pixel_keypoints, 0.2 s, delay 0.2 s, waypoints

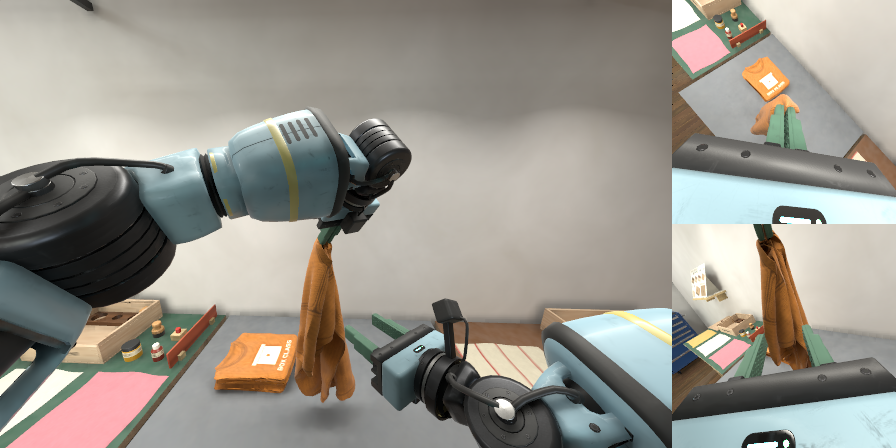R 50 177 383, -55 -9 83, 83 -11 55, 50. L -21 27 459, -38 59 71, 82 -14 56, 3. Base. Head 3 14. Camera 674, 0 -97 -24

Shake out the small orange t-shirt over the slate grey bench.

R525705488473655542513639510 L513459498495517502482521495 B500500500 E500501
